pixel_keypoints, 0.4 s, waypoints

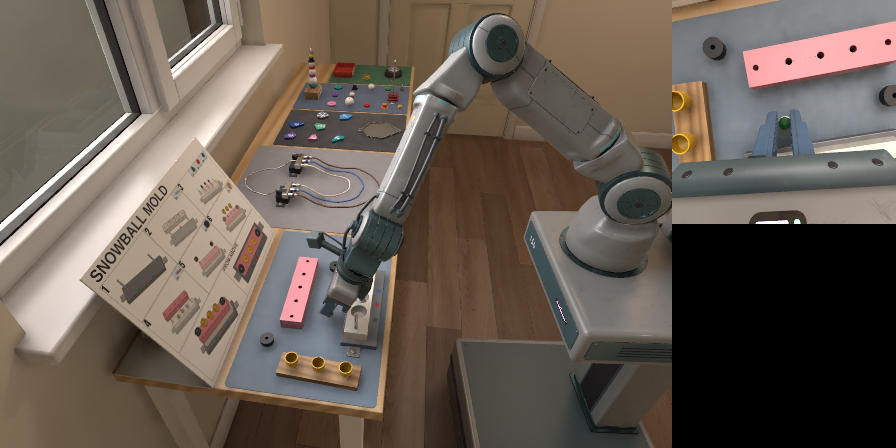R -16 161 892, -38 64 67, 25 -63 74, 13. Base. Camera 740, -3 -76 -64

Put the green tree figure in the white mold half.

R536549464508611468510595464 B500500500
